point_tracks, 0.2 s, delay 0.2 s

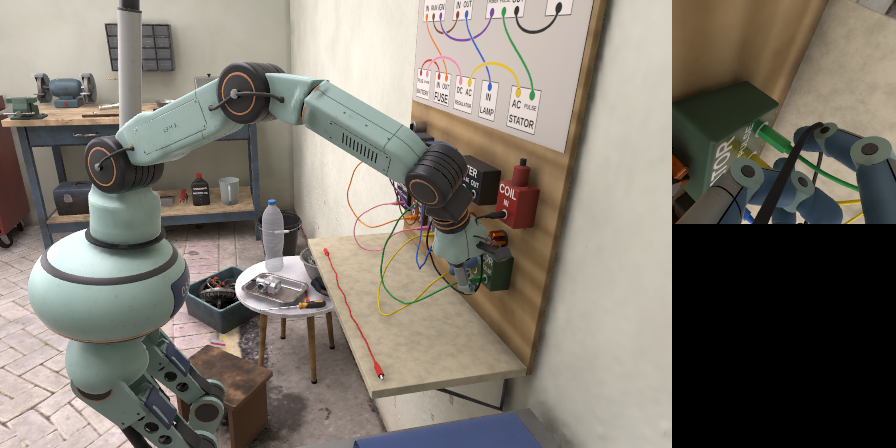R 253 98 881, 40 68 61, -90 42 12, 26, tips 0 28 101, 15 8 145, -15 9 144. Base. Camera 547, 1 -93 -37
0: (456.1, 232.6, 0.807)
1: (483.7, 271.3, 0.878)
2: (460.5, 281.2, 0.883)
3: (0.000, 0.028, 0.101)
4: (0.015, 0.008, 0.145)
5: (-0.015, 0.009, 0.144)
base: (0.000, 0.000, 0.000)

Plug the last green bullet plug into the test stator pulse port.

0: (455.6, 232.2, 0.806)
1: (483.1, 271.0, 0.876)
2: (460.1, 280.9, 0.882)
4: (0.015, 0.009, 0.147)
5: (-0.015, 0.009, 0.146)
